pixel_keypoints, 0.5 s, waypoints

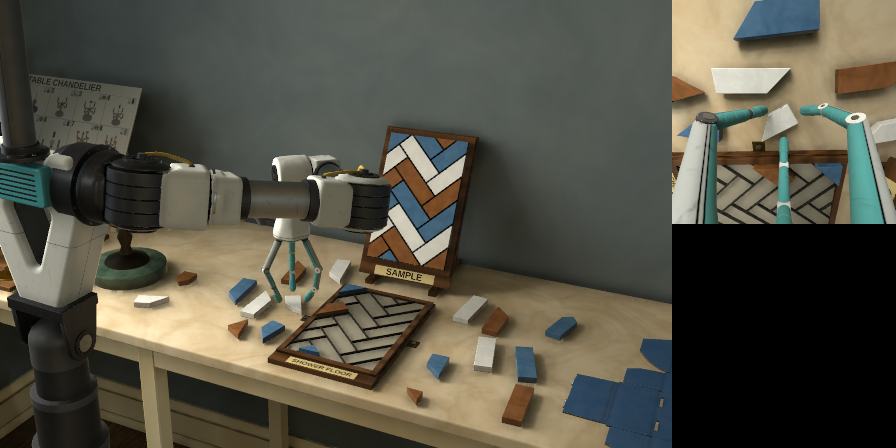R -99 160 1936, 0 92 39, 83 -21 51, 57, tips 0 -35 200, 30 17 199, -30 17 199. Base. Camera 916, 0 -92 -38

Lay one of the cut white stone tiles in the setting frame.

R455538503448613507464606498t500510500i483490500m505497500 B500500500
